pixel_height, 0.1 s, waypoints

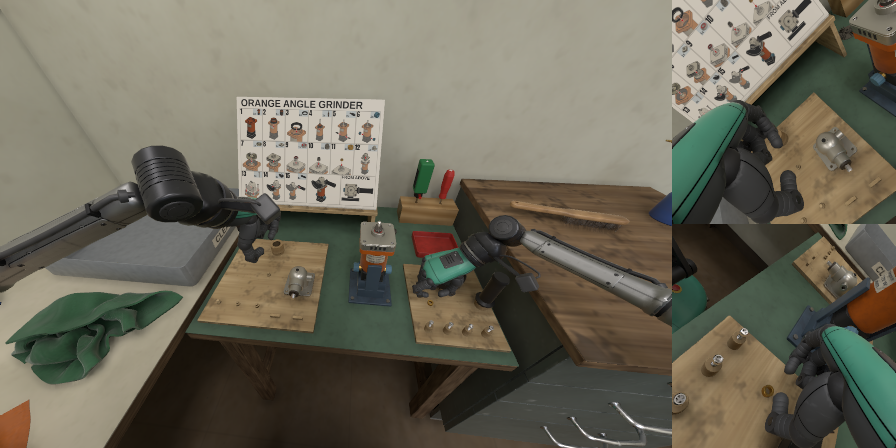R 234 490 314, -1 100 0, -100 -1 -6, 12, tips 17 28 106, 17 66 108, 7 44 74, -10 40 66, -21 39 60. L -136 317 310, 0 100 0, -27 0 -96, 15, tips 17 -26 106, 17 -69 107, 6 -44 74, -10 -40 66, -21 -39 59. Base. Head 0 31. Camera 519, 0 64 77, 100 0 0

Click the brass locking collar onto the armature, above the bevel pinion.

R430299014501499499499t500500500i500500500m500500499r500500500l500500500 L265247202500501500501t500501500i500500500m500500500r500500499l500500500 B500501500 E504501
